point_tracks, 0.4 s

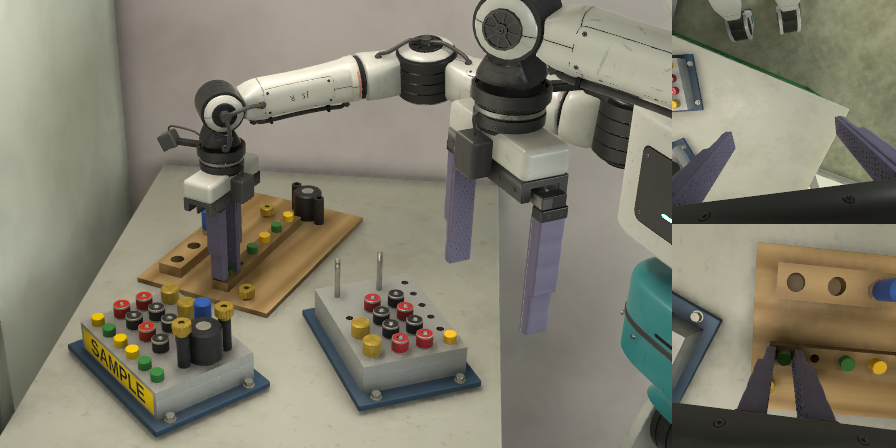R -165 64 1681, -1 88 48, 48 -41 77, 22. L 150 55 1062, -1 88 47, 40 44 -80, 128. Base. Camera 894, 1 -88 -47
0: (222.1, 194.1, 1.624)
1: (217.0, 271.6, 1.664)
2: (232.8, 259.3, 1.697)
10: (503.4, 167.0, 1.005)
11: (535.7, 321.1, 1.003)
12: (454.7, 246.1, 1.122)
base: (0.000, 0.000, 0.000)

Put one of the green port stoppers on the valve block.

0: (221.9, 189.2, 1.620)
1: (219.5, 265.0, 1.666)
2: (230.0, 256.8, 1.687)
10: (503.3, 167.1, 1.005)
11: (535.6, 321.1, 1.003)
12: (454.7, 246.2, 1.122)
